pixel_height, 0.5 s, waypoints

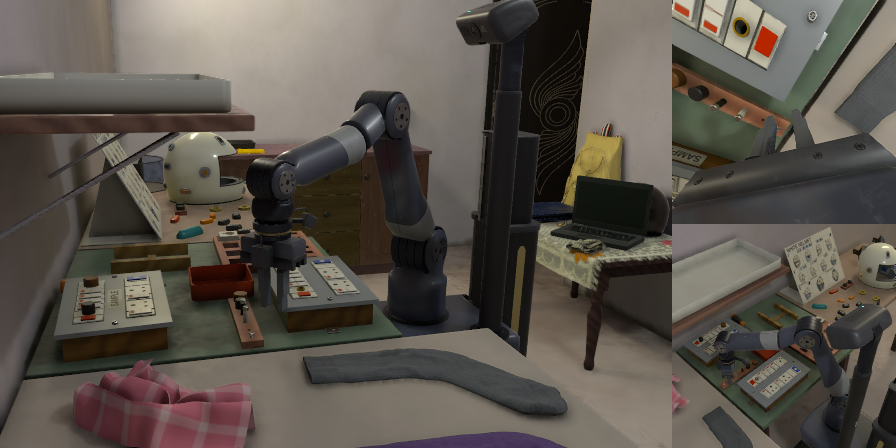R -106 410 1041, 1 100 0, 88 0 -47, 25. Base. Camera 462, 0 25 97, 100 -1 0

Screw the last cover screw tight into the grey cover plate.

R253308045500414500500 B500500500
